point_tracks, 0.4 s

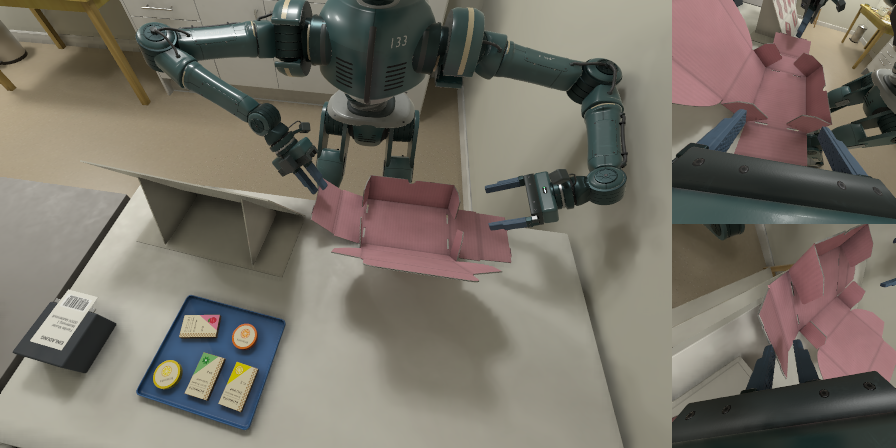R -47 -98 832, 59 72 37, 72 -26 -65, 26. L 371 -41 752, -83 17 53, 18 -82 54, 100. Base. Camera 738, -1 -55 -83
0: (287.4, 148.7, 0.788)
1: (310.9, 188.6, 0.847)
2: (323.0, 182.7, 0.817)
10: (552.3, 194.5, 0.689)
11: (489.5, 186.3, 0.785)
12: (494.3, 226.7, 0.719)
base: (0.000, 0.000, 0.000)

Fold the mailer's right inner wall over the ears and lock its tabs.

0: (338.0, 141.4, 0.714)
1: (333.0, 185.9, 0.807)
2: (369.3, 183.0, 0.772)
10: (552.8, 195.0, 0.688)
11: (489.9, 186.6, 0.784)
12: (494.7, 227.1, 0.719)
